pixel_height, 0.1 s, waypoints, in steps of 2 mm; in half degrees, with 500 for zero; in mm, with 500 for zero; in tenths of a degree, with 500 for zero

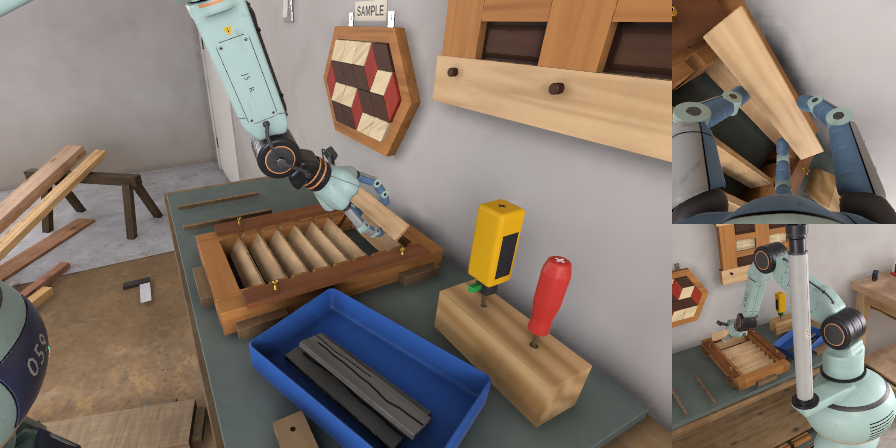R 78 345 702, 71 61 34, 65 -39 -65, 69, tips 0 -51 147, 22 13 151, -45 24 147. Base. Camera 1207, 0 47 88, 100 0 0

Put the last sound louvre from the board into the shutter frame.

R371212428500500500486t500502500i493495497m503502500 B499500500
